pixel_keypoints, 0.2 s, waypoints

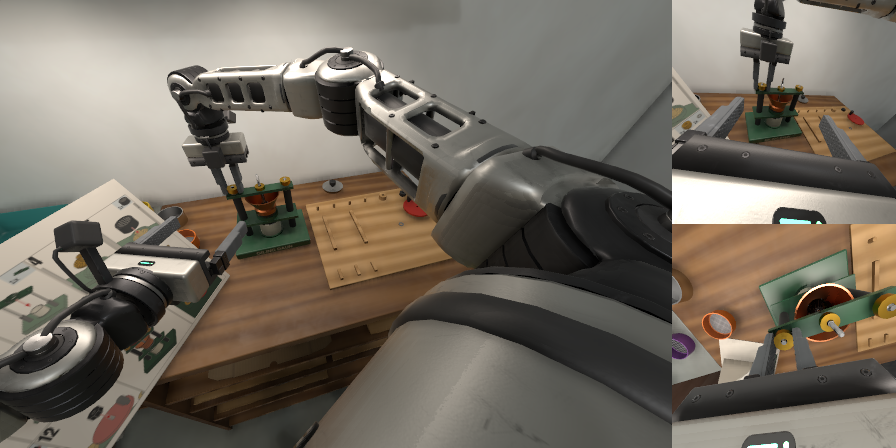R -246 -87 547, 0 72 70, 99 -11 11, 24. L -208 6 368, 10 -56 82, 99 7 -8, 106. Base. Head -44 44. Camera 501, 0 -72 -69

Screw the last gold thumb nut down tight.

R378371502392445505401444497 L311592501 B500500500
